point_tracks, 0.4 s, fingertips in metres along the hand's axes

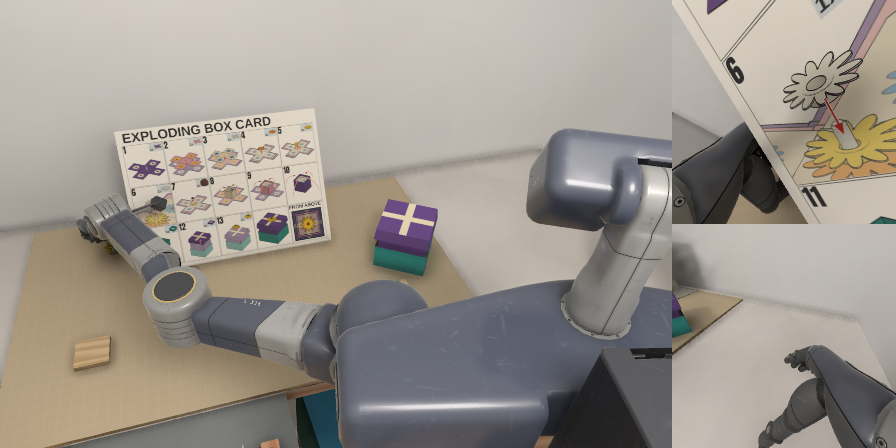R 556 23 1154, -51 73 46, -21 -63 75, 96, tips 15 -13 123, 21 106 124, 4 107 125, -13 107 121, -28 104 102. L -497 47 1165, -15 68 72, 58 65 -49, 0, tips 17 -37 106, 19 -59 108, 6 -43 74, -10 -40 66, -21 -39 60. Camera 816, 2 -77 -64
0: (628.2, 192.5, 1.098)
1: (602.3, 251.0, 1.110)
2: (572.1, 217.3, 1.197)
3 thumb: (0.015, -0.013, 0.123)
4 index: (0.021, 0.106, 0.124)
5 middle: (0.004, 0.107, 0.125)
6 ring: (-0.013, 0.107, 0.121)
7 little: (-0.028, 0.104, 0.102)
10: (103.0, 206.5, 1.078)
11: (113.9, 247.2, 1.160)
12: (110.6, 241.2, 1.170)
13 thumb: (0.017, -0.037, 0.106)
14 index: (0.019, -0.059, 0.108)
15 middle: (0.006, -0.043, 0.074)
16 ring: (-0.010, -0.040, 0.066)
17 little: (-0.021, -0.039, 0.060)

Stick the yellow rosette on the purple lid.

0: (627.8, 192.4, 1.098)
1: (601.9, 250.9, 1.110)
2: (571.8, 217.2, 1.198)
5 middle: (0.004, 0.106, 0.125)
10: (103.0, 206.7, 1.080)
11: (113.8, 247.4, 1.161)
12: (110.5, 241.4, 1.171)
13 thumb: (0.017, -0.039, 0.105)
14 index: (0.020, -0.054, 0.106)
15 middle: (0.006, -0.043, 0.071)
16 ring: (-0.010, -0.040, 0.062)
17 little: (-0.020, -0.039, 0.057)
